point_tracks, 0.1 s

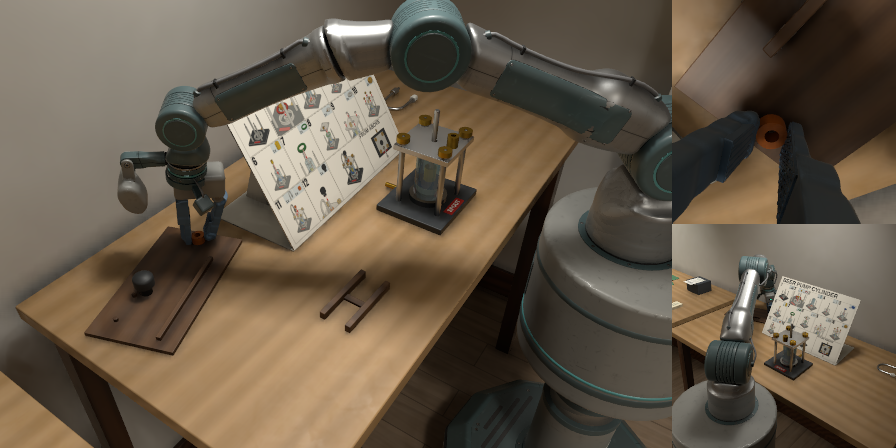R -262 18 1056, -13 72 69, -96 7 -26, 22. Base. Camera 695, 0 -78 -62
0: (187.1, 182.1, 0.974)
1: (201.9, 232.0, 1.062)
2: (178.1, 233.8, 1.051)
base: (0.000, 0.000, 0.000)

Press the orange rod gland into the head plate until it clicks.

0: (187.4, 182.0, 0.974)
1: (199.5, 232.1, 1.060)
2: (181.3, 233.5, 1.052)
